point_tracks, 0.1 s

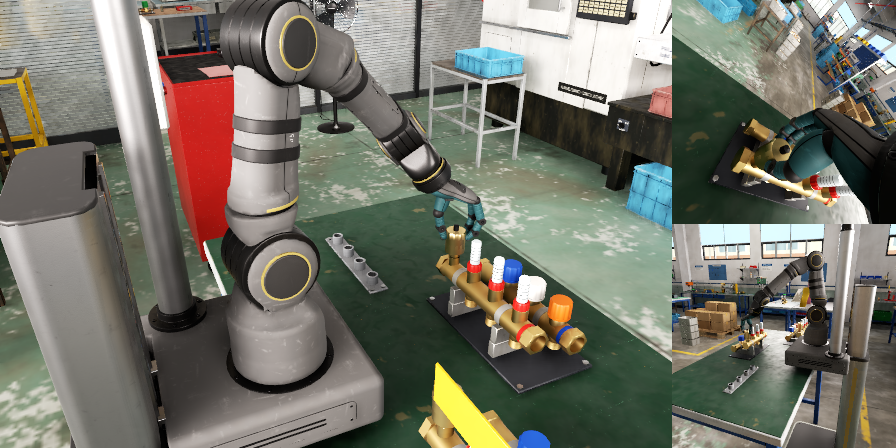R 210 16 963, 2 89 46, 99 -7 8, 27, tips 13 19 104, 21 58 105, 5 59 105. Base. Camera 620, -4 -89 -46
0: (460.5, 167.9, 0.907)
1: (441.8, 232.9, 0.961)
2: (468.1, 231.0, 0.965)
3: (0.013, 0.019, 0.104)
4: (0.021, 0.058, 0.105)
5: (0.005, 0.059, 0.105)
base: (0.000, 0.000, 0.000)

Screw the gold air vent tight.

0: (460.7, 167.9, 0.905)
1: (446.9, 230.4, 0.967)
2: (465.1, 233.9, 0.954)
3: (0.015, 0.043, 0.096)
4: (0.019, 0.045, 0.101)
5: (0.005, 0.045, 0.101)
